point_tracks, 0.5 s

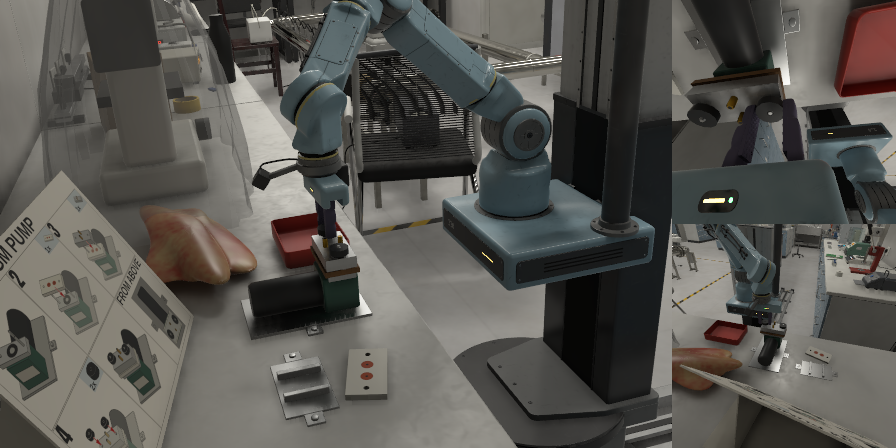R -19 -2 1143, 8 91 40, -32 -36 88, 28. Camera 570, -8 -91 -40
0: (316.8, 150.2, 1.095)
1: (327.8, 226.9, 1.122)
2: (318.8, 216.2, 1.164)

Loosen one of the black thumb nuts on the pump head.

0: (313.5, 150.2, 1.093)
1: (324.3, 223.3, 1.133)
2: (316.2, 220.2, 1.147)
